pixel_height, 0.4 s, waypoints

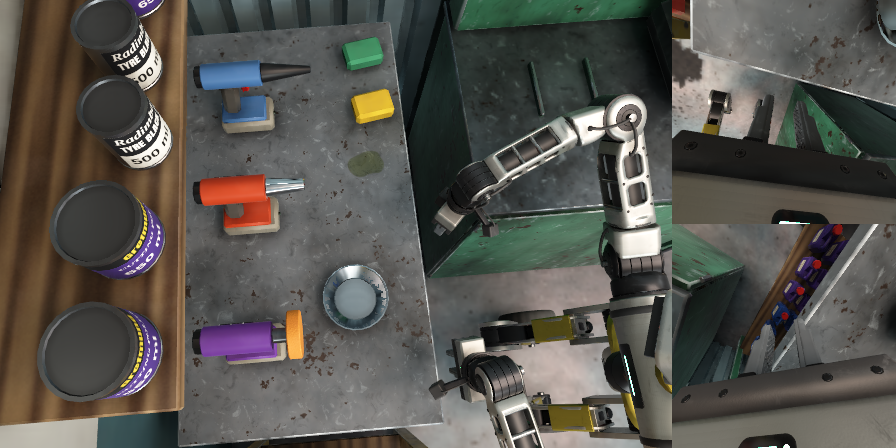R 241 1077 322, -11 99 -12, -64 -16 -75, 25. L 236 1042 19, -12 98 14, -14 -16 98, 25. Camera 1139, -1 96 29, 100 1 0

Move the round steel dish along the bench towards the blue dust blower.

R425231064476573498500 L431355089525490516500
